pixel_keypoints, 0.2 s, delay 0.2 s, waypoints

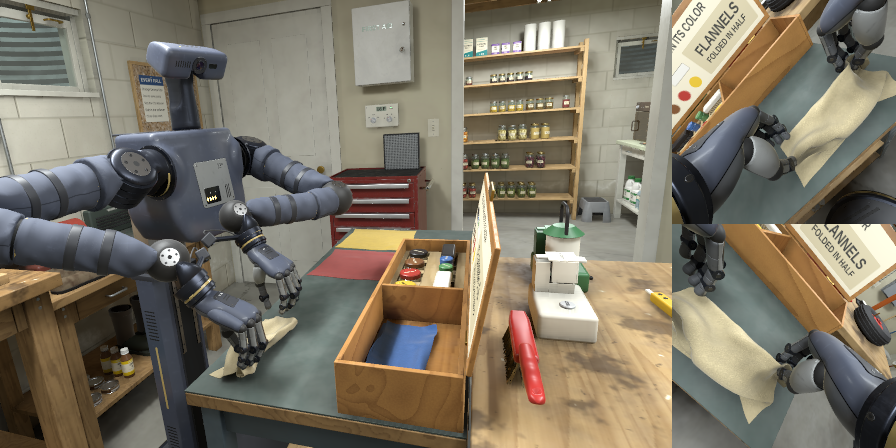R -165 240 766, 9 97 24, 99 -7 -9, 0, tips 15 48 121, 27 55 126, 4 57 125, -12 49 122, -27 51 109. L -135 182 937, 7 97 25, -85 -8 53, 28, tips 15 -25 124, 21 -68 126, 4 -69 125, -13 -69 122, -28 -71 109. Base. Camera 432, -7 -97 -25

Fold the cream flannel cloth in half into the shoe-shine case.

R404601495408692496419692496t504523486i493481492m500490495r499501500l500501500 L432537498429610500447617496t500501500i500500500m500500501r500500500l500500500 B500500501
